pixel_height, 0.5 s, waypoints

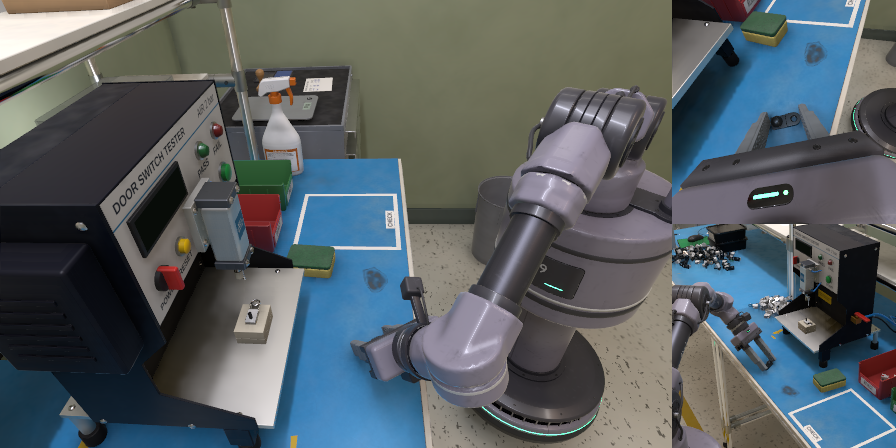R 33 567 412, -32 72 62, 89 0 46, 50. Camera 584, -3 61 79, 100 5 0

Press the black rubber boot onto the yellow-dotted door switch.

R368334034501489499488
